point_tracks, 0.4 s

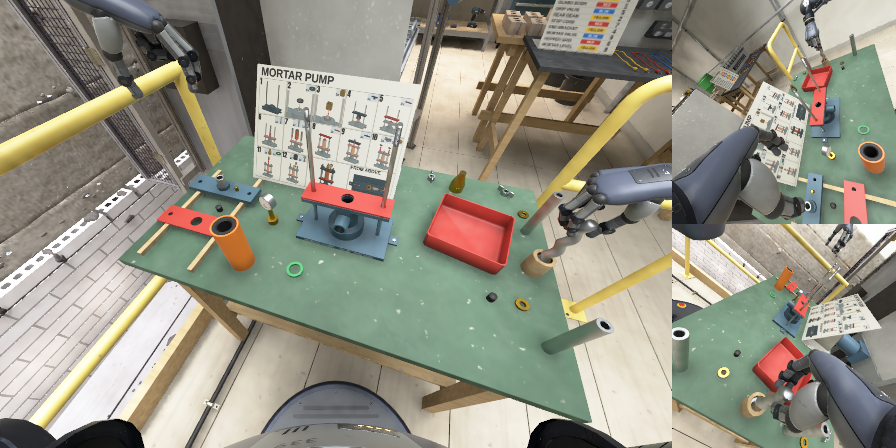R 443 10 453, 0 64 77, -95 -24 20, 18, tips 15 30 124, 24 62 125, 6 63 125, -10 40 62, -21 40 56. L -279 -225 410, 0 64 77, -94 26 -21, 69, tips 15 -5 125, 24 -88 126, 6 -88 126, -10 -40 66, -21 -39 60. Base. Camera 1263, 0 -64 -77
0: (644.5, 176.1, 0.360)
1: (593.6, 230.9, 0.449)
2: (569.6, 225.8, 0.456)
3: (0.015, 0.030, 0.124)
4: (0.024, 0.062, 0.125)
5: (0.006, 0.063, 0.125)
6: (-0.010, 0.040, 0.062)
7: (-0.021, 0.040, 0.056)
10: (113.0, -16.4, 0.317)
11: (133.1, 88.6, 0.400)
12: (192.2, 80.7, 0.419)
13: (0.015, -0.005, 0.125)
14: (0.024, -0.088, 0.126)
15: (0.006, -0.088, 0.126)
16: (-0.010, -0.040, 0.066)
17: (-0.021, -0.039, 0.060)
base: (0.000, 0.000, 0.000)

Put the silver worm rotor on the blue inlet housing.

0: (678.0, 149.1, 0.325)
1: (610.1, 213.3, 0.415)
2: (594.3, 210.1, 0.420)
3: (0.017, 0.049, 0.118)
4: (0.022, 0.051, 0.123)
5: (0.006, 0.052, 0.121)
6: (-0.010, 0.040, 0.058)
7: (-0.021, 0.040, 0.052)
10: (113.3, -16.0, 0.317)
11: (133.2, 89.0, 0.400)
12: (192.5, 81.0, 0.419)
13: (0.015, -0.004, 0.125)
